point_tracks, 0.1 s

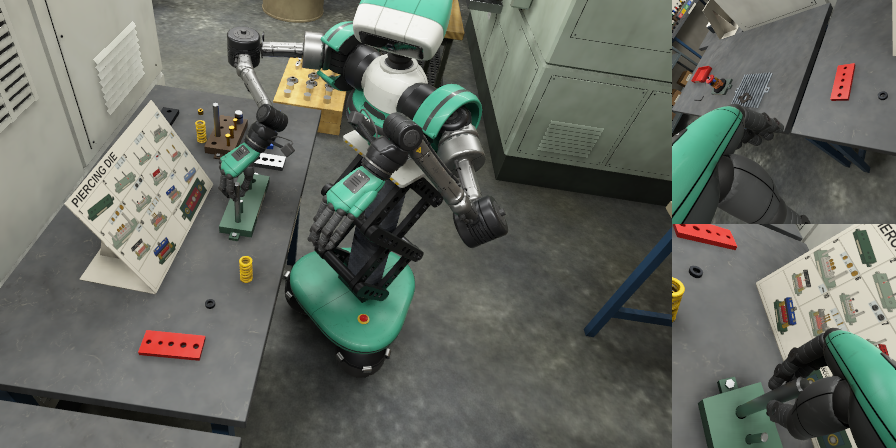R -260 -79 1268, -15 72 68, -77 34 -53, 8, tips 16 35 125, 24 58 126, 7 58 125, -10 43 56, -22 42 51. L 4 5 933, -11 70 71, 78 -38 50, 96, tips 15 12 123, 21 -106 124, 4 -106 125, -13 -107 122, -28 -104 102. Base. Camera 1849, 11 -70 -70
0: (237.2, 156.4, 1.187)
1: (241.4, 191.6, 1.276)
2: (232.0, 194.9, 1.261)
3: (0.016, 0.035, 0.125)
4: (0.024, 0.058, 0.126)
5: (0.007, 0.058, 0.125)
6: (-0.010, 0.043, 0.056)
7: (-0.022, 0.042, 0.051)
10: (344.9, 178.1, 0.848)
11: (359.7, 214.3, 0.961)
12: (313.2, 237.1, 0.904)
13: (0.015, 0.012, 0.123)
14: (0.021, -0.106, 0.124)
15: (0.004, -0.106, 0.125)
16: (-0.013, -0.107, 0.122)
17: (-0.028, -0.104, 0.102)
base: (0.000, 0.000, 0.000)

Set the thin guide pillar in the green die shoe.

0: (236.8, 156.6, 1.187)
1: (240.0, 192.2, 1.274)
2: (233.4, 194.6, 1.263)
3: (0.016, 0.047, 0.121)
4: (0.023, 0.052, 0.123)
5: (0.006, 0.052, 0.123)
6: (-0.010, 0.043, 0.055)
7: (-0.021, 0.041, 0.051)
10: (344.9, 177.9, 0.848)
11: (359.8, 214.1, 0.961)
12: (313.2, 237.0, 0.904)
